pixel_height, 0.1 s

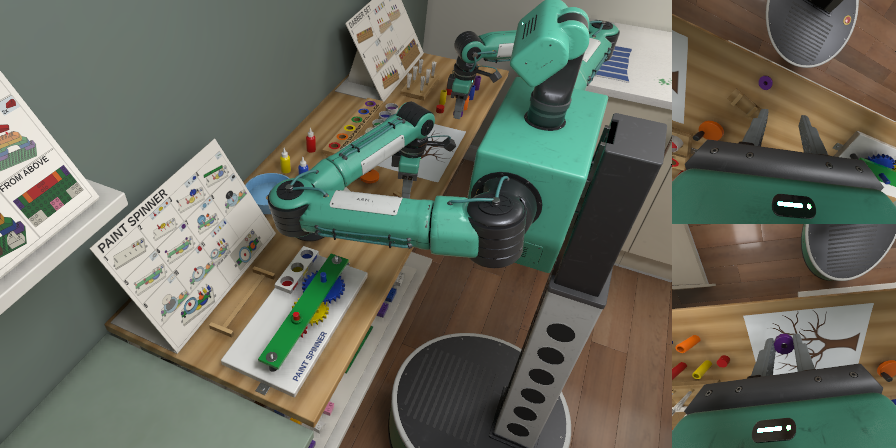R 372 925 1495, 0 100 0, -36 0 -93, 27. L 180 930 1128, 0 100 0, -21 0 -98, 46. Base. Camera 1050, 0 68 73, 100 0 0

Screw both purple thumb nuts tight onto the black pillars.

R458111125500500500473 L414186104501496499500 B500500500
